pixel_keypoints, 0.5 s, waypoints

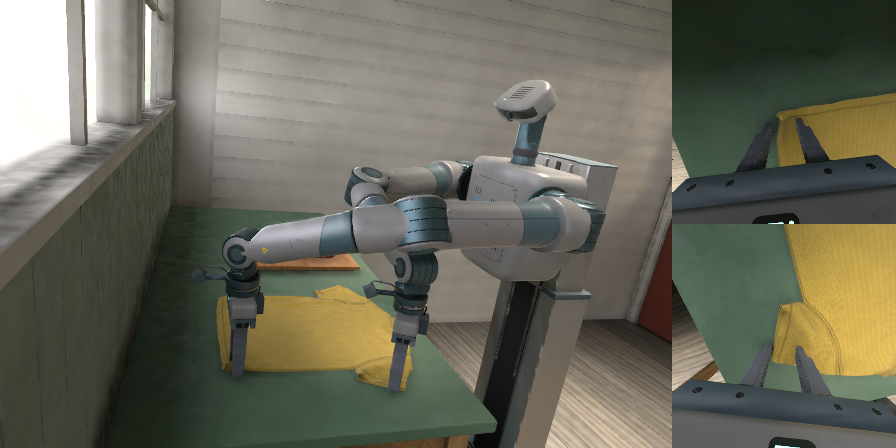R 127 332 998, -13 95 28, 19 -25 95, 43. L -210 294 978, -12 95 28, -28 -30 91, 44. Base. Camera 590, 12 -95 -28

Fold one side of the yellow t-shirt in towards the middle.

R567656502556742504559719498 L404631502399696498402719505 B500500500
